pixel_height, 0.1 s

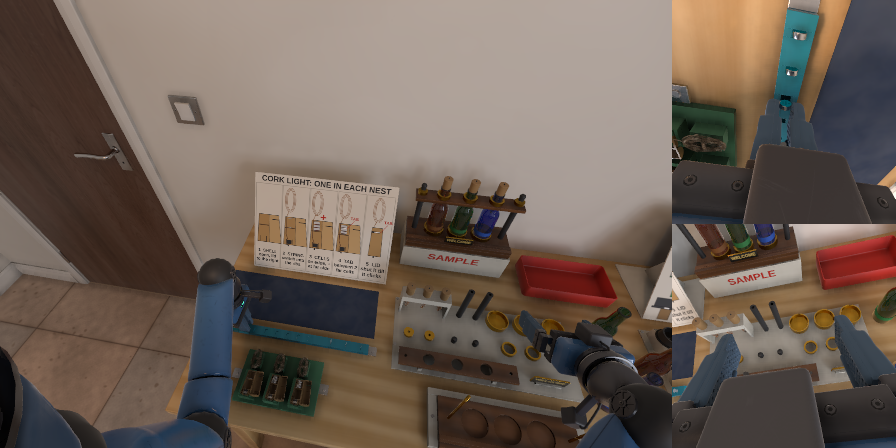R 399 563 276, 15 57 81, 98 0 -18, 94. L -243 829 411, 9 100 -2, 19 0 98, 11. Base. Camera 866, 0 73 68, 100 0 0

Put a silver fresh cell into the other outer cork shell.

R555324303 L244325055501526501499 B500500500
